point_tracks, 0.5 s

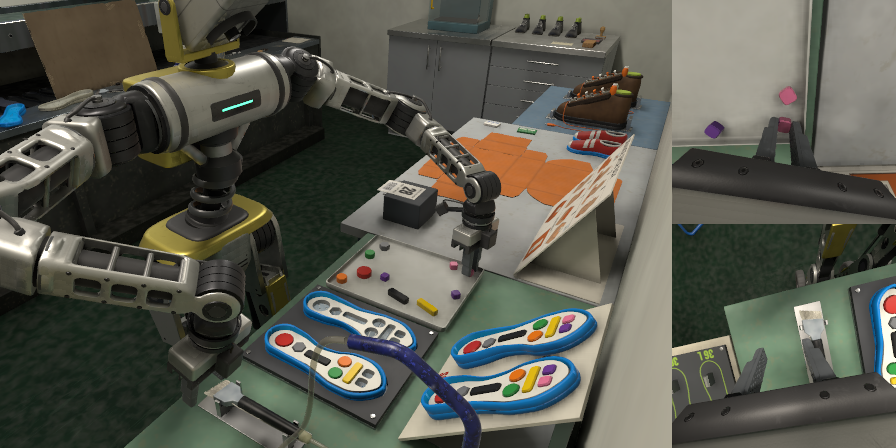R -194 237 754, -24 74 62, 55 -42 72, 50. L 311 102 1177, 1 86 51, 74 -35 57, 17. Base. Camera 1512, -1 -86 -51
0: (211.6, 333.5, 0.679)
1: (186.3, 398.7, 0.728)
2: (220.9, 367.9, 0.779)
10: (475.8, 222.4, 1.116)
11: (473.8, 263.7, 1.188)
12: (464.3, 270.2, 1.167)
base: (0.000, 0.000, 0.000)

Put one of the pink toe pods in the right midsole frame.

0: (211.6, 333.3, 0.679)
1: (186.3, 398.4, 0.728)
2: (220.9, 367.6, 0.779)
10: (476.6, 214.2, 1.103)
11: (473.8, 257.1, 1.173)
12: (465.7, 262.4, 1.155)
